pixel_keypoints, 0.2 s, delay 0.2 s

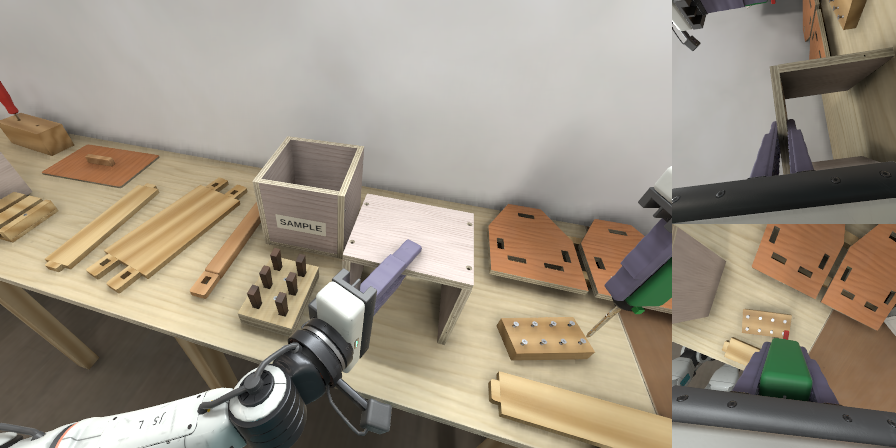R 379 79 400, 0 73 69, 100 0 0, 42. L 103 44 455, 65 -52 56, 0 73 68, 12. Base. Head 0 43. Camera 499, 0 -73 -68

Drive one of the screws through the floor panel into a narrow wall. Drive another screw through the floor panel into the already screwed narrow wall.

R862500526774602521814602521 L518636515568559507571546526 B500500500 E501500
